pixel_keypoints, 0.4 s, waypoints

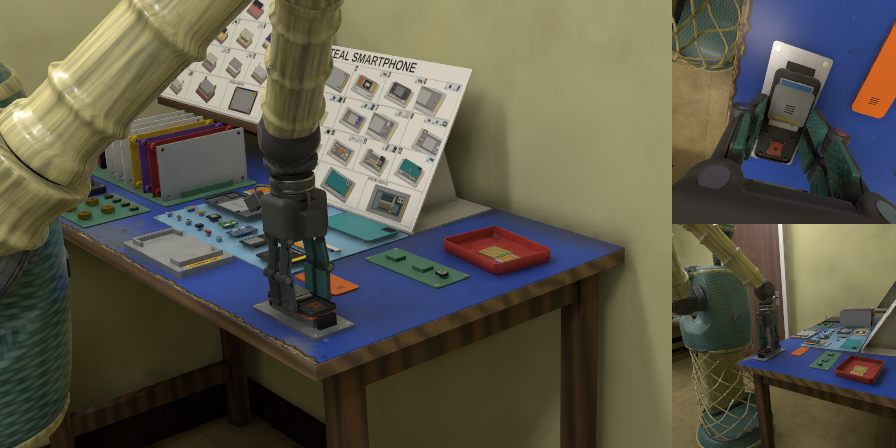R -51 95 1604, 6 95 32, 80 -24 55, 47. Base. Camera 645, -6 -95 -32

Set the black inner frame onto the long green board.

R458479500440609498487586503 B500500500
